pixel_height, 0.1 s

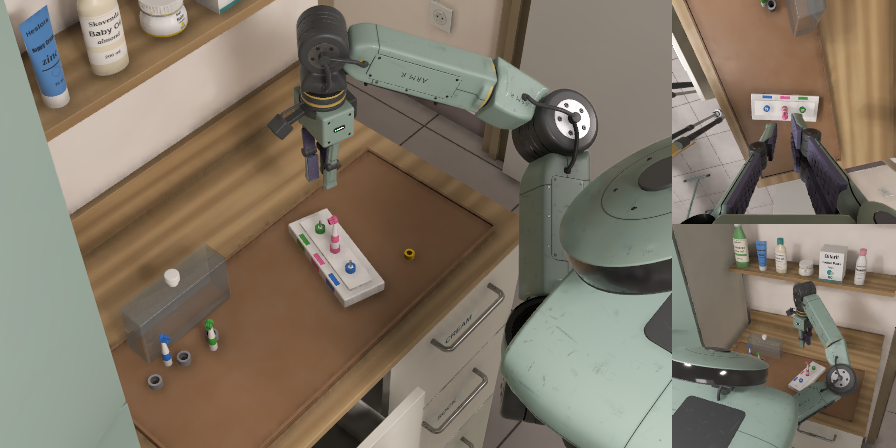R -22 1029 1046, 0 100 0, -53 0 85, 18. Base. Camera 1260, 0 74 67, 100 0 0

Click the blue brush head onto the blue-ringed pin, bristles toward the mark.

R298179243500473499500 B500500500
